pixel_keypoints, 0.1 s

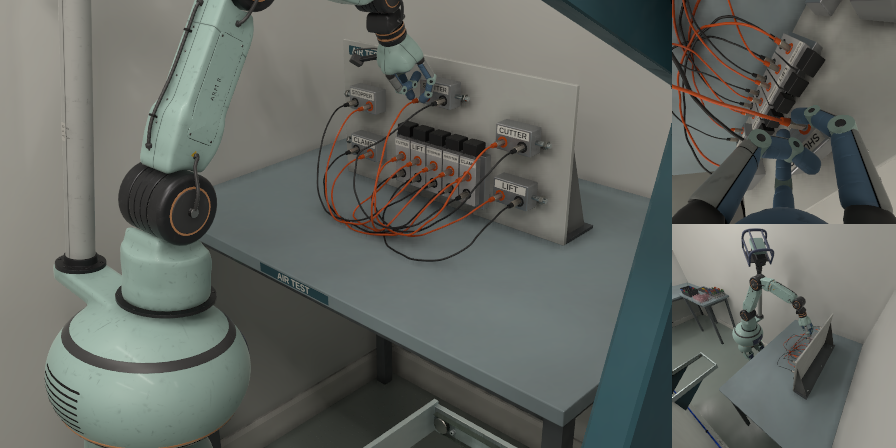R 162 -262 1748, 33 69 64, 64 -66 39, 26, tips 0 27 100, 15 8 146, -16 9 146. Base. Camera 778, -4 -90 -43

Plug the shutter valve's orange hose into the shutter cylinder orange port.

R559242499570322500581304499t500500498i500500500m500500500 B500500500
